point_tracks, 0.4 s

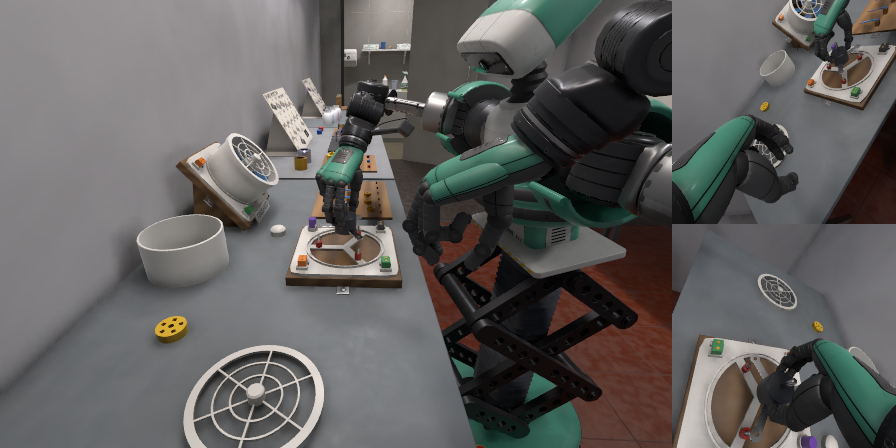R 18 -17 696, 2 91 42, -54 36 -76, 40, tips 15 19 125, 24 74 126, 7 74 125, -10 43 56, -22 42 51. L 127 32 364, 2 90 44, 87 20 -44, 24, tips 15 -27 124, 24 -67 125, 6 -66 125, -10 -41 66, -21 -39 60. Camera 1237, -1 -90 -43
0: (343.5, 157.0, 0.646)
1: (351.2, 209.8, 0.719)
2: (335.9, 219.8, 0.674)
3: (0.015, 0.019, 0.125)
4: (0.024, 0.074, 0.126)
5: (0.007, 0.074, 0.125)
6: (-0.010, 0.043, 0.056)
7: (-0.022, 0.042, 0.051)
10: (470.3, 140.5, 0.311)
11: (474.2, 257.5, 0.354)
12: (432.1, 247.7, 0.374)
13: (0.015, -0.027, 0.124)
14: (0.024, -0.067, 0.125)
15: (0.006, -0.066, 0.125)
16: (-0.010, -0.041, 0.066)
17: (-0.021, -0.039, 0.060)

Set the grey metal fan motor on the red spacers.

0: (343.8, 164.1, 0.652)
1: (349.5, 217.0, 0.719)
2: (338.3, 224.6, 0.685)
3: (0.016, 0.032, 0.123)
4: (0.023, 0.067, 0.125)
5: (0.007, 0.068, 0.124)
6: (-0.010, 0.044, 0.055)
7: (-0.021, 0.041, 0.051)
10: (470.8, 140.3, 0.311)
11: (474.8, 257.4, 0.354)
12: (432.4, 247.5, 0.374)
15: (0.006, -0.067, 0.125)
